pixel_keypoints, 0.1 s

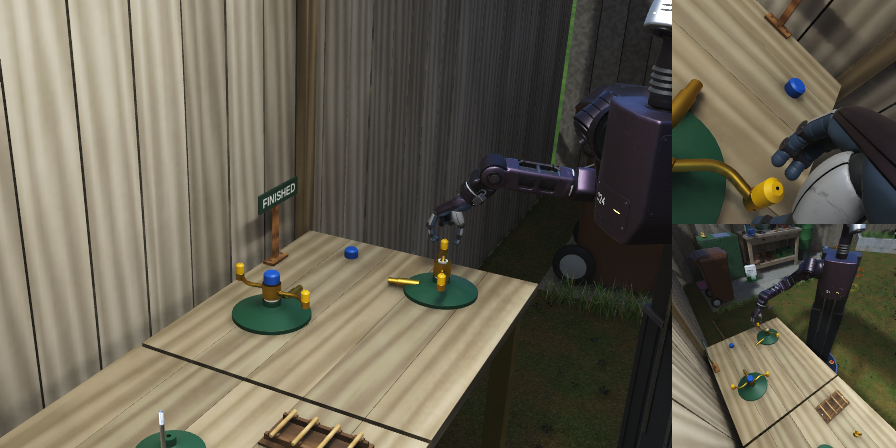R 259 35 1920, -1 94 34, -90 -16 40, 37, tips 12 15 104, 20 65 105, 5 64 105, -8 35 51, -18 34 46. Base. Camera 849, 3 -92 -38

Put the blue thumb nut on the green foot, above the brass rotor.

R606430497617507496590500498t501494499i500504500m500506500r500499503l501498503 B500500500
